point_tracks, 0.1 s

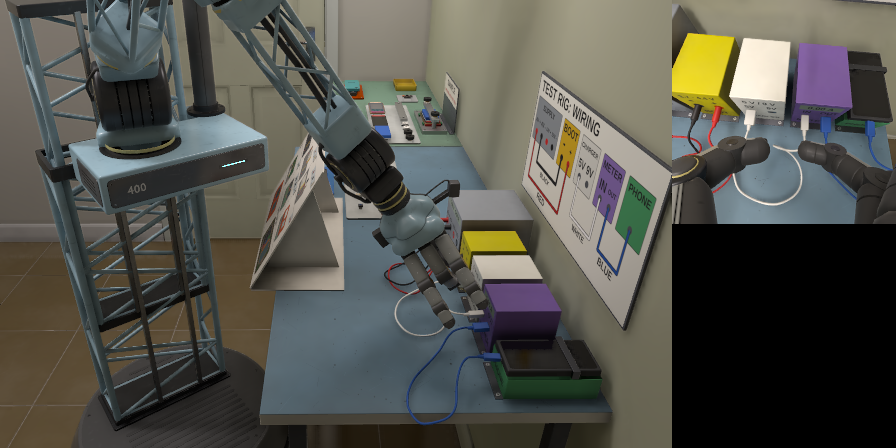R 203 85 1008, 59 68 43, 6 49 -87, 29, tips 0 -27 158, 30 125 157, 0 25 160, -30 125 157. Base. Camera 683, 1 -87 -49
0: (413.0, 225.1, 0.956)
1: (445.9, 263.3, 1.029)
2: (452.3, 278.8, 0.987)
3: (0.000, -0.027, 0.158)
4: (0.030, 0.125, 0.157)
5: (0.000, 0.025, 0.160)
6: (-0.030, 0.125, 0.157)
base: (0.000, 0.000, 0.000)

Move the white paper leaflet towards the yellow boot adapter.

0: (407.0, 205.8, 0.988)
1: (433.9, 247.2, 1.064)
2: (440.0, 261.7, 1.020)
4: (0.030, 0.124, 0.157)
5: (0.000, 0.025, 0.161)
